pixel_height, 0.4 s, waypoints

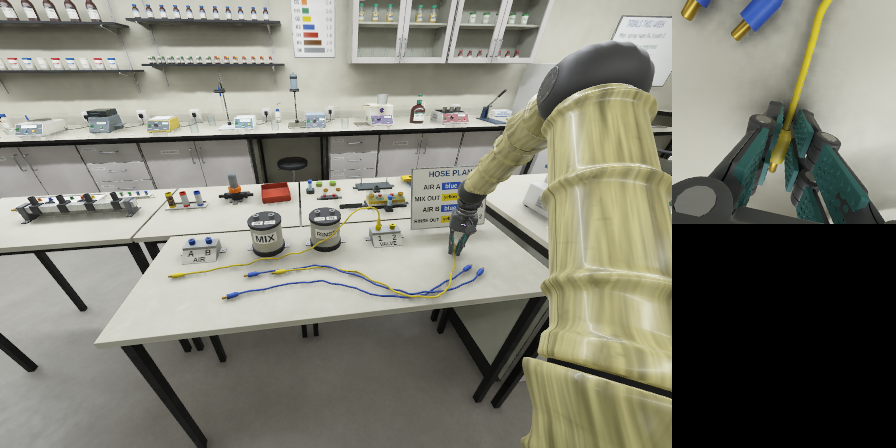R 443 580 757, -1 100 -1, -93 0 38, 14. Base. Head -20 32. Camera 600, 0 53 85, 100 0 0

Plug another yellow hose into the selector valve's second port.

R454237064485521508486 B500500500 E500500
